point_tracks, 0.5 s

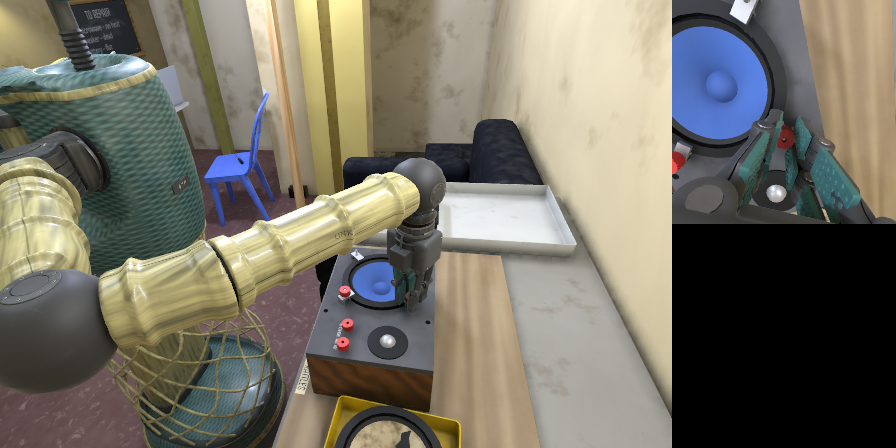R 142 132 714, 7 83 56, 72 34 -60, 15. Base. Camera 1551, -8 -83 -56
0: (412.8, 241.9, 0.647)
1: (402.4, 288.4, 0.725)
2: (418.0, 296.9, 0.703)
base: (0.000, 0.000, 0.000)

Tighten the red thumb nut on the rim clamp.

0: (412.7, 241.6, 0.647)
1: (410.3, 288.8, 0.721)
2: (409.9, 296.2, 0.705)
